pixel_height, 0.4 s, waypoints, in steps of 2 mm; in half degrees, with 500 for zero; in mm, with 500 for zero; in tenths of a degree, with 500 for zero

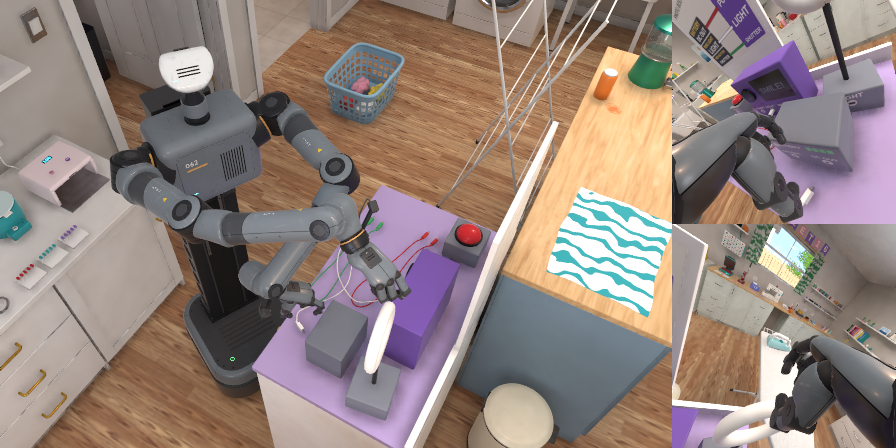R 123 1090 682, 21 97 -12, 59 -23 -78, 16, tips 17 24 108, 26 69 109, 6 44 75, -13 40 67. L -87 1426 824, 4 100 -3, -97 3 -24, 37, tips 17 -10 114, 27 -82 115, 6 -44 75, -13 -41 67. Base. Camera 2421, 0 78 63, 100 -1 0

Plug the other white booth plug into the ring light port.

R388292666500500500501t500500500i500500500m500500500r500500500 L320315510517545498500t501500499i500500500m500500500r500500499 B500500500
